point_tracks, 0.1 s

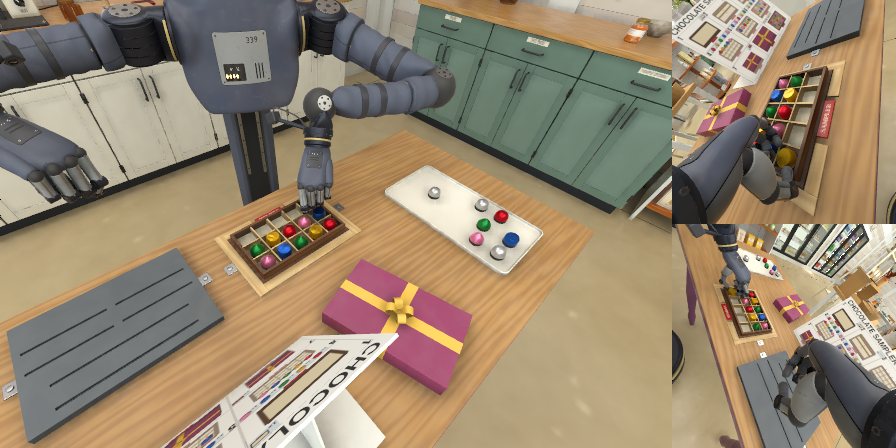R -386 -41 482, -4 69 72, 98 16 -10, 0, tips 17 35 107, 18 58 108, 7 43 74, -10 40 66, -21 39 60. L -65 -47 747, -5 69 72, 7 -72 69, 19, tips 17 -23 106, 17 -71 108, 6 -44 74, -10 -40 65, -21 -38 59. Base. Camera 515, 4 -69 -72
0: (32.2, 124.0, 0.396)
1: (77.2, 194.9, 0.483)
2: (89.2, 197.0, 0.481)
3: (0.017, 0.035, 0.107)
4: (0.018, 0.058, 0.108)
5: (0.007, 0.043, 0.074)
6: (-0.010, 0.040, 0.066)
7: (-0.021, 0.039, 0.060)
10: (306.5, 161.3, 0.660)
11: (308.5, 197.9, 0.760)
12: (306.4, 209.1, 0.733)
13: (0.017, -0.023, 0.106)
14: (0.017, -0.071, 0.108)
15: (0.006, -0.044, 0.074)
16: (-0.010, -0.040, 0.065)
17: (-0.021, -0.038, 0.059)
base: (0.000, 0.000, 0.000)

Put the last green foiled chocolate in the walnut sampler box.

0: (32.3, 124.0, 0.396)
1: (77.1, 194.8, 0.483)
2: (89.4, 197.0, 0.481)
5: (0.006, 0.044, 0.074)
6: (-0.010, 0.040, 0.065)
7: (-0.022, 0.040, 0.059)
10: (306.4, 156.7, 0.653)
11: (308.5, 194.0, 0.754)
12: (306.3, 205.7, 0.725)
13: (0.017, -0.021, 0.106)
14: (0.017, -0.073, 0.108)
16: (-0.010, -0.040, 0.066)
